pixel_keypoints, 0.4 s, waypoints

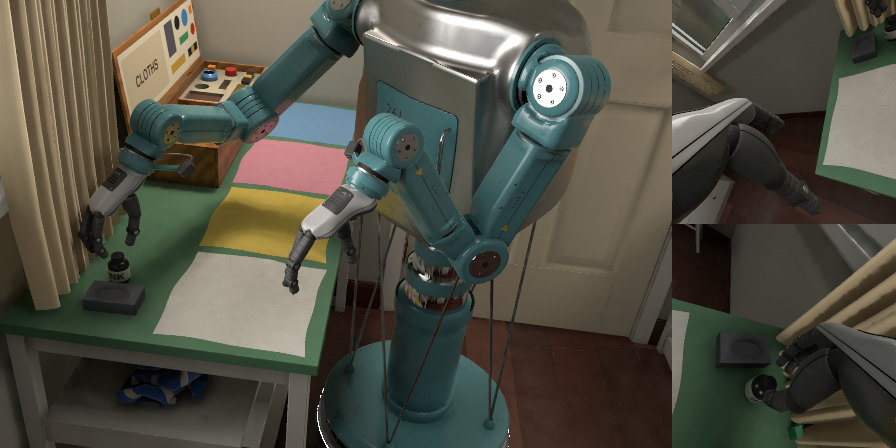R -383 35 1236, -7 85 52, -71 32 -63, 37, tips 15 21 124, 21 73 126, 4 73 126. L -21 68 1074, -7 85 52, 77 -28 57, 96, tips 15 12 123, 21 -106 124, 4 -106 125. Base. Camera 1493, 7 -85 -52

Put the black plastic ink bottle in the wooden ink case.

R276456510297537511266554509t500500500i500500500m500500500 L490463500514548500454584500 B500500500
